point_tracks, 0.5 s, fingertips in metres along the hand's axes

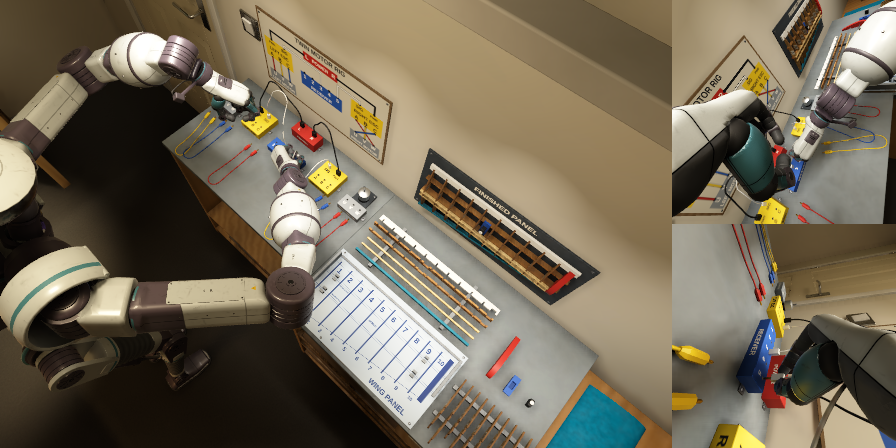R -139 -246 1630, 44 -27 86, -71 -69 15, 0, tips 22 45 153, 25 72 155, 9 55 79. L -287 -311 1354, 0 43 90, -100 1 -1, 8, tips 24 -38 133, 26 -78 136, 9 -55 93. Base. Camera 1421, -1 -43 -90
0: (278.1, 159.6, 1.527)
1: (298.3, 156.4, 1.628)
2: (294.4, 152.7, 1.631)
3 thumb: (0.022, 0.045, 0.153)
4 index: (0.025, 0.072, 0.155)
5 middle: (0.009, 0.055, 0.079)
10: (230.5, 90.6, 1.246)
11: (234.1, 118.6, 1.354)
12: (243.4, 118.5, 1.354)
13 thumb: (0.024, -0.038, 0.133)
14 index: (0.026, -0.078, 0.136)
15 middle: (0.009, -0.055, 0.093)
base: (0.000, 0.000, 0.000)

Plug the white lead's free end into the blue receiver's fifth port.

0: (278.7, 161.1, 1.534)
1: (298.7, 157.8, 1.636)
2: (294.8, 154.1, 1.639)
3 thumb: (0.023, 0.054, 0.150)
4 index: (0.026, 0.063, 0.152)
10: (230.5, 90.5, 1.246)
11: (234.2, 118.6, 1.354)
12: (243.3, 118.5, 1.354)
13 thumb: (0.024, -0.039, 0.133)
14 index: (0.026, -0.077, 0.136)
